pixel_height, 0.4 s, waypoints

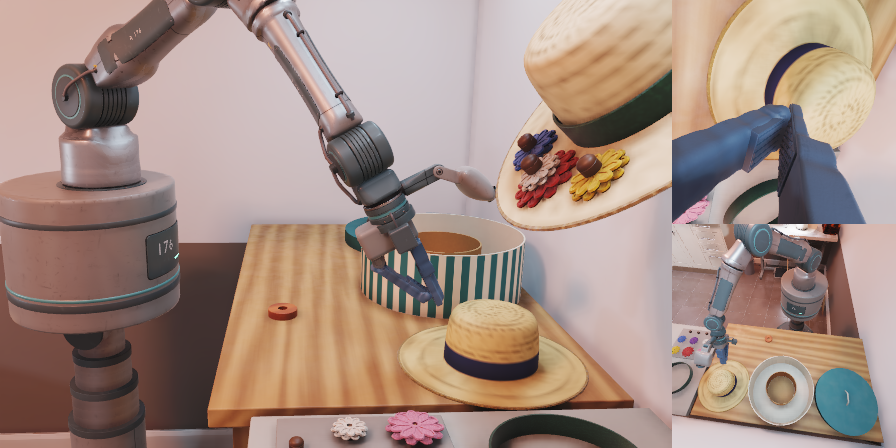R 152 357 941, 46 89 3, 88 -47 6, 0. Base. Camera 467, 0 25 97, 100 -1 0

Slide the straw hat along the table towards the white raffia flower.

R429316076500500500501 B500500500
